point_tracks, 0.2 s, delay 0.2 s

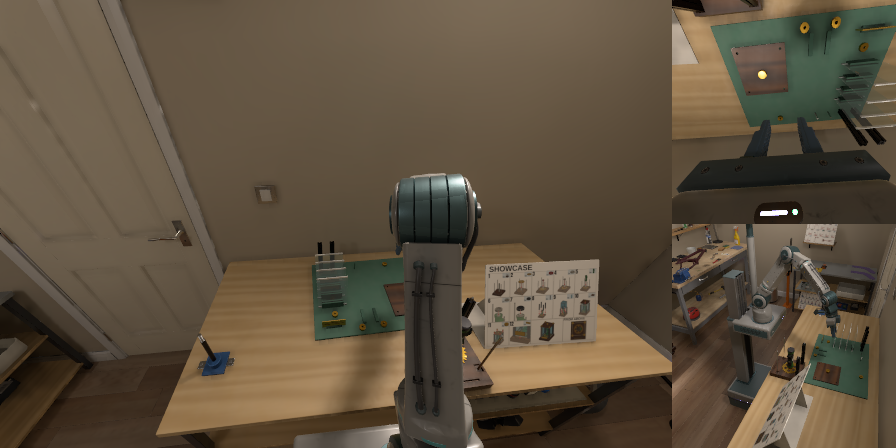R 244 95 798, -4 65 76, -99 6 -10, 38. Base. Camera 811, 0 -83 -55
0: (413.9, 228.6, 0.706)
1: (411.4, 249.2, 0.801)
2: (395.7, 250.4, 0.795)
base: (0.000, 0.000, 0.000)

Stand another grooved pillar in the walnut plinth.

0: (379.4, 222.7, 0.772)
1: (380.7, 242.4, 0.867)
2: (366.1, 243.5, 0.860)
